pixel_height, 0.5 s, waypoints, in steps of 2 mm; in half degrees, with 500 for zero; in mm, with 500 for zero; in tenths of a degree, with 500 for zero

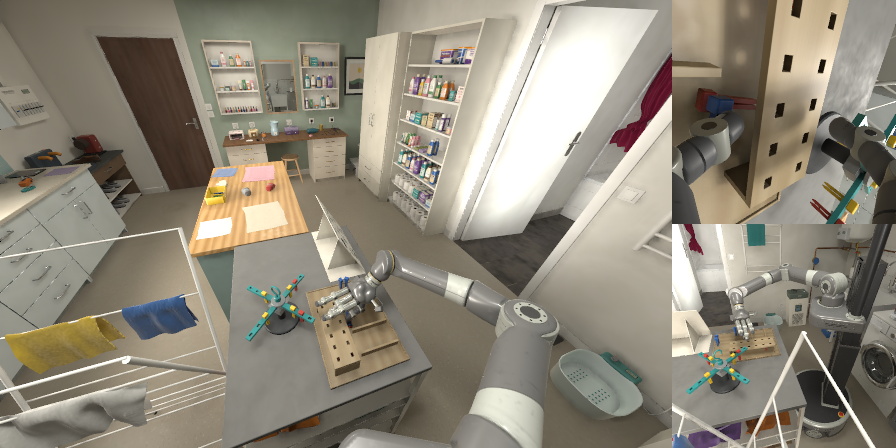R 24 790 497, -61 73 -30, -66 -68 -33, 74, tips 0 -47 175, 30 122 159, 0 50 178, -30 123 159. Base. Camera 1737, 0 58 81, 100 0 0

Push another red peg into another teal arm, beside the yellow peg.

R341313471500500500514t500486501i500503497m500500500r500502498 B500500500
